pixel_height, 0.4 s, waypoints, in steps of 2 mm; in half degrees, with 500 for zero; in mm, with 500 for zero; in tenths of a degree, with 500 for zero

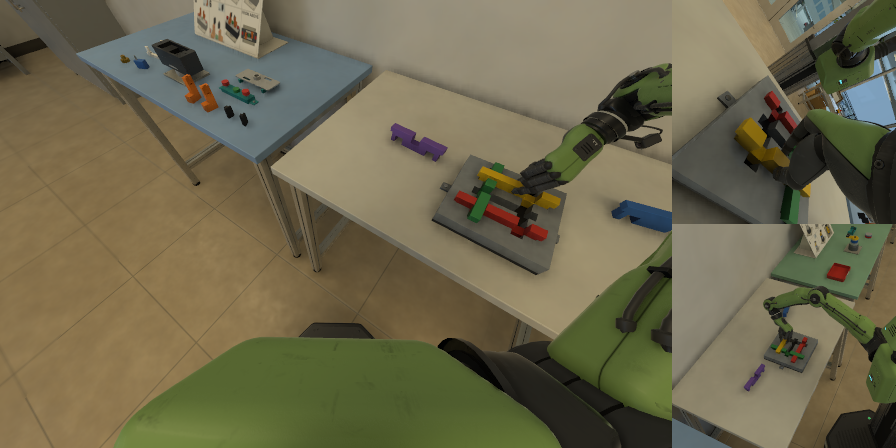R 423 396 341, -33 92 22, -61 -3 -79, 6, tips 15 31 124, 16 61 125, 6 44 66, -10 38 59. Base. Camera 1301, 0 86 51, 100 0 0

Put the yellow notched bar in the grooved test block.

R517186449500500500494t504531486i505469485m500500500r500500500
